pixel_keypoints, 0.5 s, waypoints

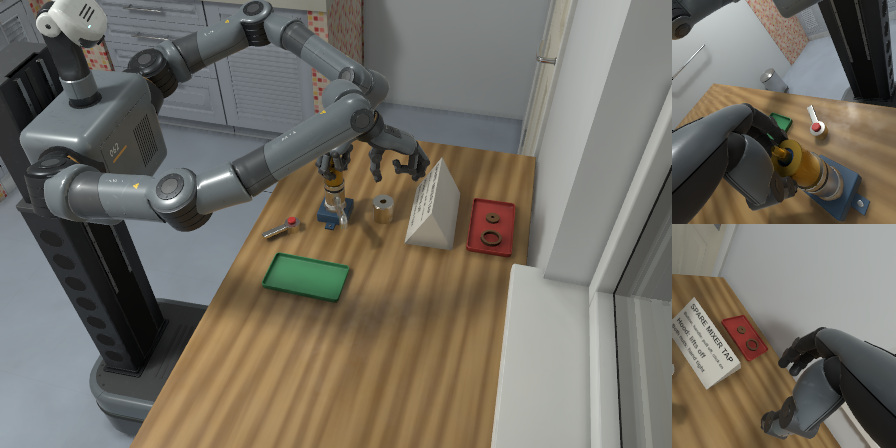R 127 -106 1230, 5 74 67, 99 -12 5, 60, tips 17 8 123, 27 85 124, 6 85 125, -13 40 67. L 0 -136 1459, 4 73 69, 72 -49 48, 31, tips 12 -23 122, 26 -74 125, 6 -67 123, -13 -42 57. Base. Camera 1077, -4 -72 -70

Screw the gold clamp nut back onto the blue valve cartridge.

R559351500541427500576420500t500500500i500500500m500500500r500500500 L496356501506408502489424500t500501500i500499500m500499500r500500500 B500500500
